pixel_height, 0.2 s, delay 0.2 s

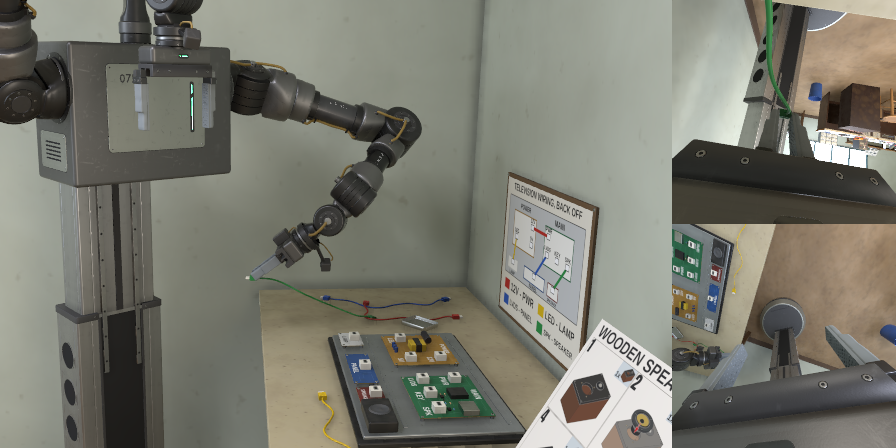R -262 96 1230, 0 100 0, -73 0 -68, 110. L -168 466 1623, -79 62 1, -2 0 -100, 15. Base. Camera 640, 0 21 98, 100 -2 0

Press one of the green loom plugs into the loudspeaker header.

R176121544500500500500 L253283182502499477486 B500500500
